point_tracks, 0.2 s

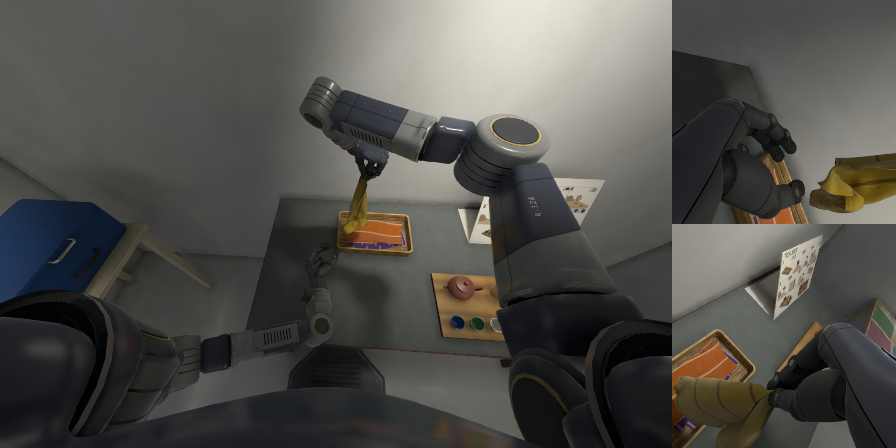R 84 -136 607, 0 56 83, 98 -16 11, 0, tips 15 41 126, 22 49 125, 5 47 125, -10 43 56, -22 42 51. L -17 85 714, 59 -66 45, 78 33 -53, 26, tips 15 -26 125, 24 -67 125, 6 -67 125, -10 -40 66, -21 -39 59. Base. Head 3 56. Camera 871, 0 -56 -83
0: (371.7, 133.3, 0.508)
1: (362.3, 173.4, 0.606)
2: (369.4, 172.3, 0.608)
3: (0.015, 0.041, 0.126)
4: (0.022, 0.049, 0.125)
5: (0.005, 0.047, 0.125)
6: (-0.010, 0.043, 0.056)
7: (-0.022, 0.042, 0.051)
10: (305.1, 278.9, 0.660)
11: (335.4, 252.6, 0.701)
12: (324.3, 246.8, 0.726)
13: (0.015, -0.026, 0.125)
14: (0.024, -0.067, 0.125)
15: (0.006, -0.067, 0.125)
16: (-0.010, -0.040, 0.066)
17: (-0.021, -0.039, 0.059)
base: (0.000, 0.000, 0.000)
head: (0.050, 0.976)

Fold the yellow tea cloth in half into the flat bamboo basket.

0: (369.9, 132.6, 0.507)
1: (360.7, 172.4, 0.606)
2: (367.9, 171.8, 0.608)
3: (0.018, 0.066, 0.115)
4: (0.021, 0.040, 0.121)
5: (0.005, 0.037, 0.119)
6: (-0.011, 0.043, 0.056)
7: (-0.021, 0.041, 0.052)
10: (305.0, 278.9, 0.659)
11: (335.4, 252.5, 0.701)
12: (324.2, 246.7, 0.726)
14: (0.024, -0.068, 0.126)
